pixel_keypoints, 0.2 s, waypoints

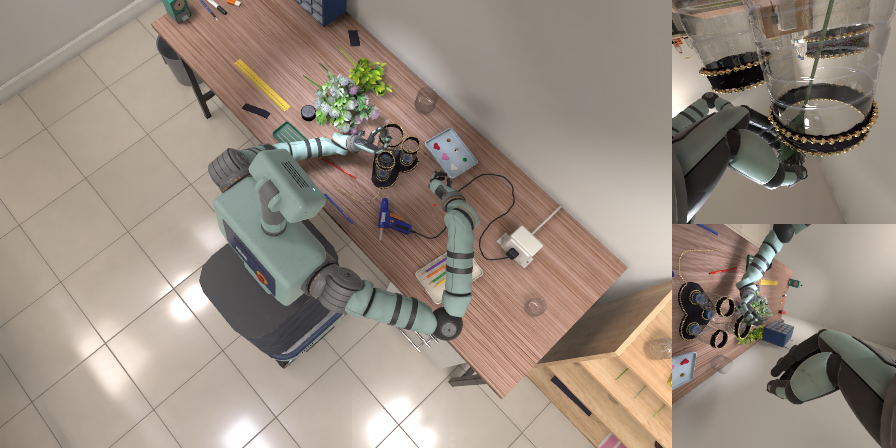R 322 -132 1478, 44 -46 77, -84 -52 17, 4, tips 13 31 104, 18 47 105, 3 47 105. L 166 -308 1727, 52 -51 -69, -51 -83 22, 26, tips 13 -19 105, 18 -57 105, 3 -57 106. Base. Camera 1753, 1 -32 -95

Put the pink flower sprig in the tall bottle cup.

R596457500612436499603428500t499500500i500500500m500500501 L528397503544361501549372504t500495499i500502500m500502499 B500500500
